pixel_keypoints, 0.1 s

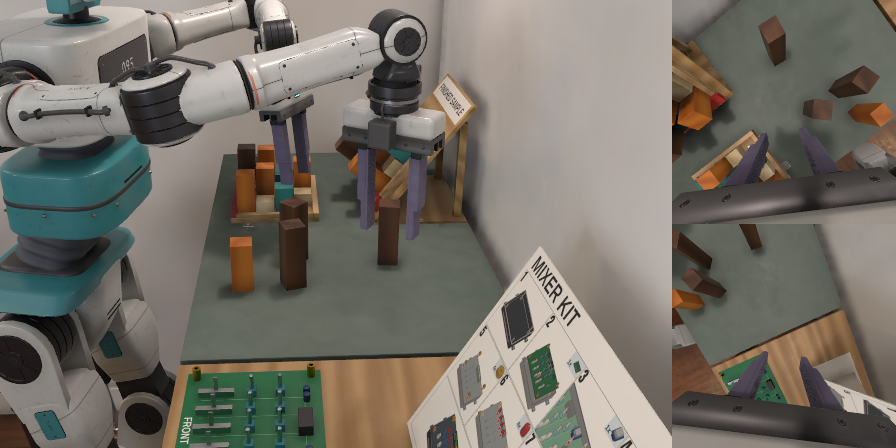R 75 0 1069, -1 91 42, 87 21 -44, 58. L -78 -100 1489, 10 92 37, -43 38 -82, 58. Camera 675, 1 -91 -42

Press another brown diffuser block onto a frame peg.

R555376500 L453343466444444470469426468
